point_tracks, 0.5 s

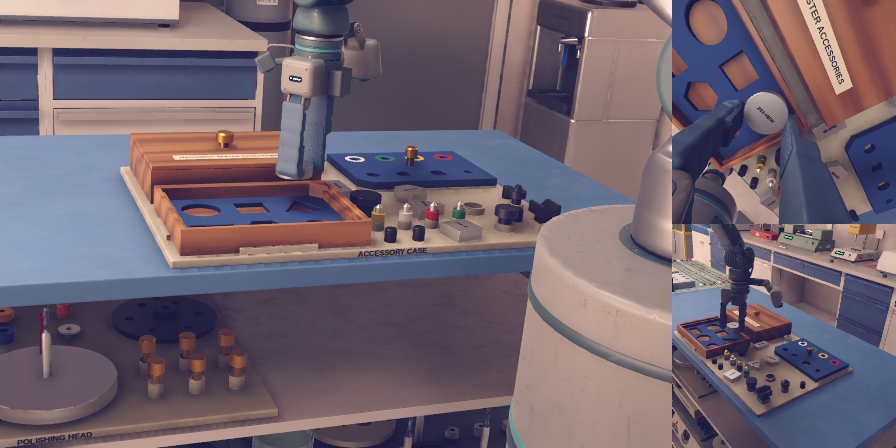R -34 -84 1378, -8 94 34, 44 -27 85, 49. Base. Camera 455, 8 -94 -33
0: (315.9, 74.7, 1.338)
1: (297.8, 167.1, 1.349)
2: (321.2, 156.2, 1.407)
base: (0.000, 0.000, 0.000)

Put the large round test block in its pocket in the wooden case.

0: (237.3, 78.7, 1.290)
1: (222.7, 173.9, 1.303)
2: (242.6, 163.3, 1.356)
